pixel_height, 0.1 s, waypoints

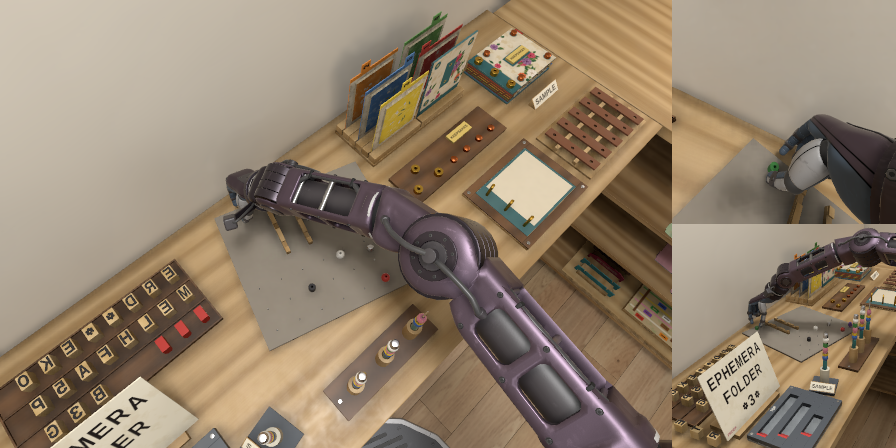R -155 704 366, -17 98 -11, -54 0 84, 15, tips 13 20 105, 13 59 105, 5 36 62, -8 34 56, -18 33 50. Camera 737, 3 90 43, 100 -3 0

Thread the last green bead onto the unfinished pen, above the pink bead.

R240209029501500501501t500499500i501500500m500500500r499500499l500500500
